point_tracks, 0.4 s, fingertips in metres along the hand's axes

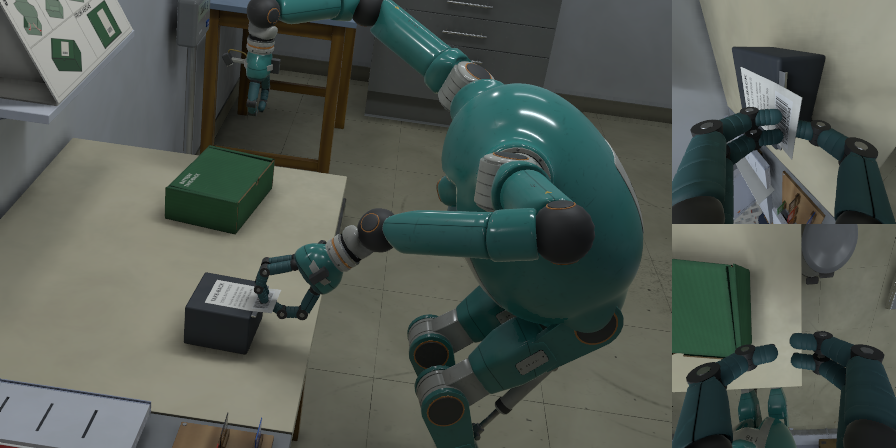R -183 -251 2222, -12 88 46, 12 -45 89, 12, tips 0 -15 129, 12 14 130, -12 14 130. L -122 131 1658, -82 51 25, 57 77 29, 5, tips 0 13 130, 12 -10 131, -12 -8 131. Base. Camera 972, 11 -88 -46
0: (258.2, 61.3, 2.167)
1: (252.6, 114.5, 2.208)
2: (255.2, 109.6, 2.236)
3 thumb: (0.000, -0.015, 0.129)
4 index: (0.012, 0.014, 0.130)
5 middle: (-0.012, 0.014, 0.130)
10: (320.9, 264.8, 1.627)
11: (267.2, 306.2, 1.661)
12: (258.4, 295.1, 1.654)
13 thumb: (0.000, 0.013, 0.130)
14 index: (0.012, -0.010, 0.131)
15 middle: (-0.012, -0.008, 0.131)
base: (0.000, 0.000, 0.000)

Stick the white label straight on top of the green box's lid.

0: (258.1, 61.3, 2.167)
1: (252.5, 114.5, 2.208)
2: (255.2, 109.6, 2.236)
3 thumb: (0.000, -0.014, 0.129)
4 index: (0.012, 0.013, 0.130)
5 middle: (-0.012, 0.014, 0.131)
10: (320.7, 265.4, 1.628)
11: (266.2, 305.8, 1.661)
12: (259.2, 297.0, 1.655)
13 thumb: (0.000, -0.001, 0.120)
14 index: (0.012, 0.003, 0.123)
15 middle: (-0.012, 0.003, 0.123)
